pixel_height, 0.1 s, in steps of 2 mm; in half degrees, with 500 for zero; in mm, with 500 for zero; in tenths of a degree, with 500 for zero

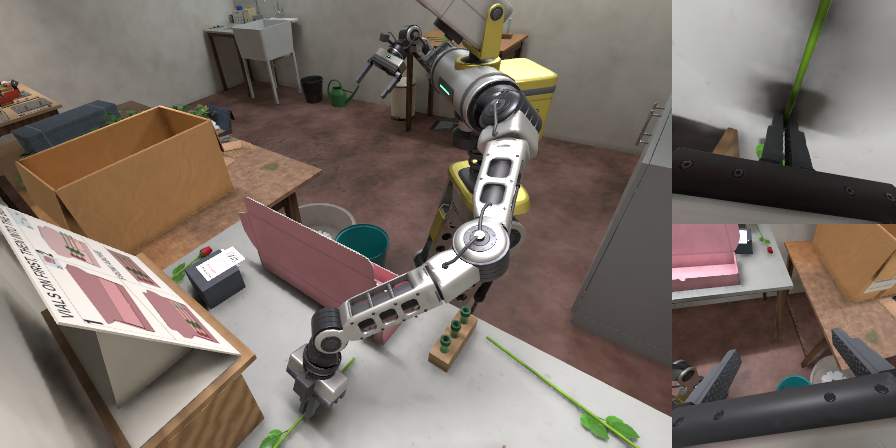R 80 406 1255, -68 63 -37, -64 -28 71, 110. L -132 714 320, -32 92 -21, 74 10 -66, 5. Base. Camera 1535, -7 62 78, 99 11 0

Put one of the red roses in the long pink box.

R370086564 L306403422506494500495 B500500500
